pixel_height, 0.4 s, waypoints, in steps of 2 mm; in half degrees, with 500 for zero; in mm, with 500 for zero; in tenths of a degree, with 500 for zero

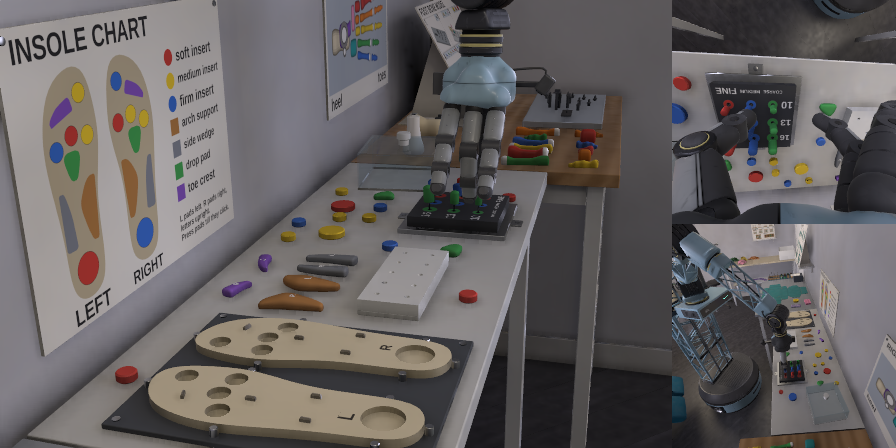R 189 333 1150, -3 100 -9, -31 -10 -95, 77, tips 0 -50 174, 30 122 159, 0 50 178, -30 124 157. Base. Camera 1210, -1 32 95, 100 3 0

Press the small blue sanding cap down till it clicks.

R476184436495500501504t500496503i500503497m500500500 B500500500
